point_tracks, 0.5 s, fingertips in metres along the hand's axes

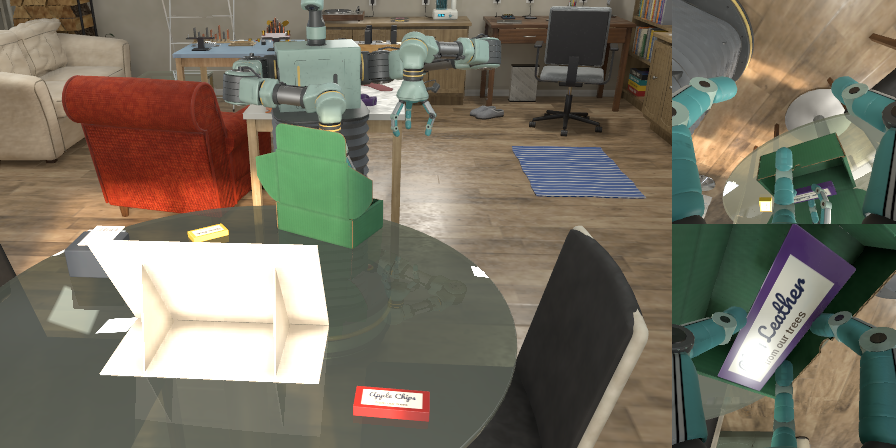R -13 -107 1780, 1 91 42, 54 -36 76, 57, tips 0 -43 147, 28 18 146, -30 17 146. L 227 -286 1945, 1 92 40, 89 18 -43, 89, tips 0 53 147, 45 -26 147, -45 -26 147. Base. Camera 762, -2 -91 -41
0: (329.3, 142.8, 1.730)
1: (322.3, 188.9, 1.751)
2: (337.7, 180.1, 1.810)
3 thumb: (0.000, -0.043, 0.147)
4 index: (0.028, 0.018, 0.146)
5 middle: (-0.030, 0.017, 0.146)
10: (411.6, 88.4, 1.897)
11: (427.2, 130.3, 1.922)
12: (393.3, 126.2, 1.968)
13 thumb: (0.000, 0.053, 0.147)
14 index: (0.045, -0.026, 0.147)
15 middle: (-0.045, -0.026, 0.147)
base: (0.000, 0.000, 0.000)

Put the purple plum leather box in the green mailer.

0: (330.5, 173.8, 1.759)
1: (325.1, 217.9, 1.785)
2: (337.2, 210.4, 1.832)
3 thumb: (0.000, -0.030, 0.144)
4 index: (0.025, 0.008, 0.144)
5 middle: (-0.028, 0.009, 0.144)
10: (411.3, 88.4, 1.897)
11: (427.1, 130.2, 1.922)
12: (393.0, 126.1, 1.968)
14 index: (0.046, -0.027, 0.147)
